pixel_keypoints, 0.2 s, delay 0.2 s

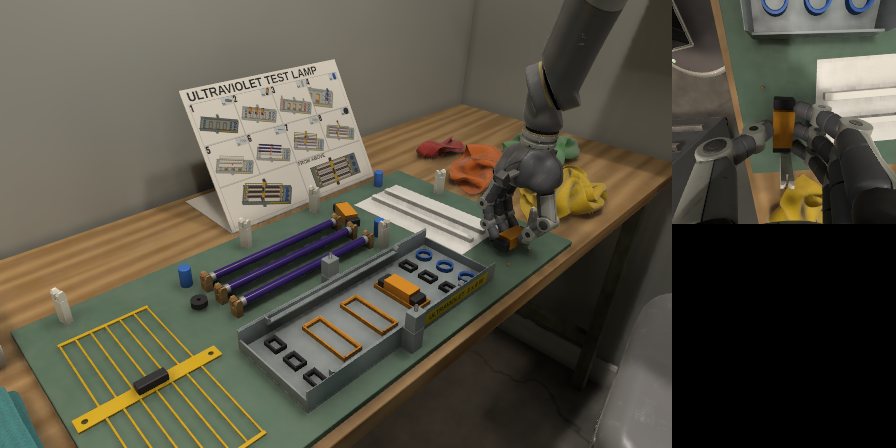R 338 11 1000, -5 85 53, -62 -44 65, 22, tips 0 -24 175, 30 21 178, 0 21 178, -30 21 178. Base. Camera 565, 1 -86 -50

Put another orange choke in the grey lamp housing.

R677401450669495459655487446t500529487i500484494m500484494r500484494 B500500500
